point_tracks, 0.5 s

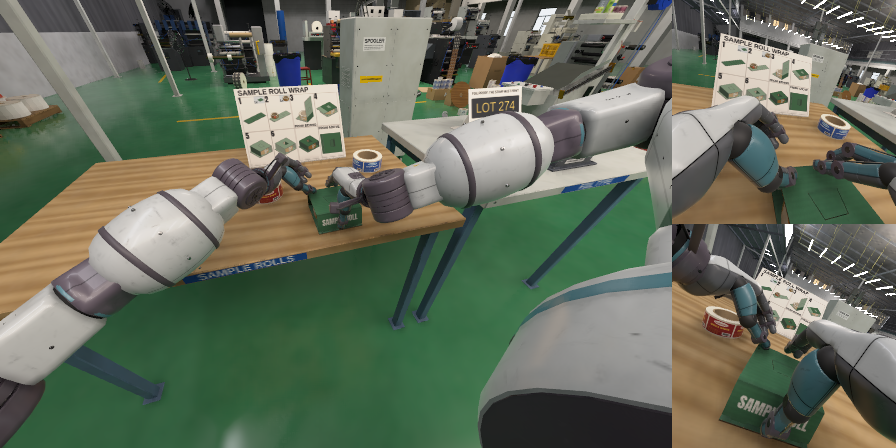R 1 -63 656, -24 42 87, -21 -90 38, 119, tips 22 -12 151, 30 128 154, 6 130 154. L -87 -128 693, 64 25 72, 34 75 -57, 44, tips 22 -27 153, 30 -91 154, 6 -92 154. Camera 438, 0 -76 -65
0: (347.3, 176.9, 0.551)
1: (340.5, 223.0, 0.630)
2: (330.7, 181.8, 0.682)
3: (0.022, -0.012, 0.151)
4: (0.030, 0.128, 0.154)
5: (0.006, 0.130, 0.154)
10: (274.5, 164.6, 0.606)
11: (309.9, 188.6, 0.675)
12: (304.2, 175.2, 0.711)
13: (0.022, -0.027, 0.153)
14: (0.030, -0.091, 0.154)
15: (0.006, -0.092, 0.154)

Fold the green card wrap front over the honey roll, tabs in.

0: (347.3, 176.6, 0.553)
1: (340.4, 222.3, 0.632)
2: (330.7, 181.7, 0.683)
3: (0.020, -0.009, 0.152)
4: (0.030, 0.130, 0.154)
10: (275.7, 167.0, 0.611)
11: (311.2, 192.4, 0.676)
12: (304.3, 175.8, 0.721)
13: (0.013, -0.012, 0.153)
15: (0.006, -0.091, 0.154)
